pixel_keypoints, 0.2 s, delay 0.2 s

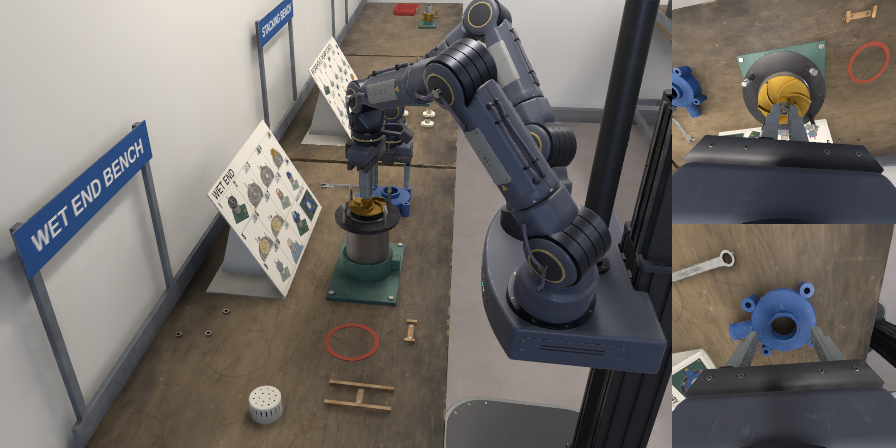R 153 -116 1736, 3 86 52, 96 12 -26, 76. L 69 -75 1394, 2 85 52, -41 48 -77, 12. Base. Camera 888, -3 -85 -52

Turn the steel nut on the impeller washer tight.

R554377500537434500570439500 L530376500525451507536449492 B500500500
